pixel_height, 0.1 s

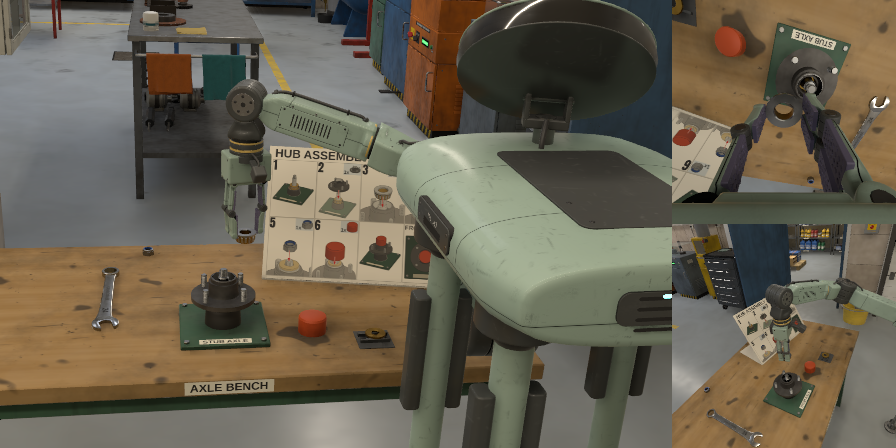R -140 655 1643, 0 100 0, -92 0 -40, 42. Base. Camera 864, 2 37 93, 100 -5 0

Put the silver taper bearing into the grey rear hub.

R228226210500475501494 B500500500
